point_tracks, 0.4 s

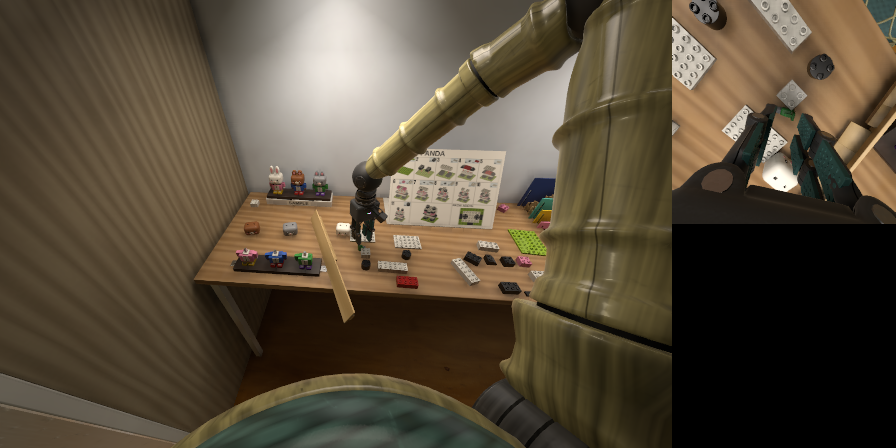R 91 39 788, 1 75 66, -91 28 -31, 30. Base. Head -16 41. Camera 1377, 0 -75 -66
0: (363.4, 206.7, 0.709)
1: (366.9, 232.0, 0.796)
2: (354.5, 236.1, 0.781)
base: (0.000, 0.000, 0.000)
head: (-0.285, 0.721)

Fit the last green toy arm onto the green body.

0: (360.4, 208.7, 0.722)
1: (363.4, 233.5, 0.808)
2: (352.7, 237.2, 0.794)
head: (-0.283, 0.721)
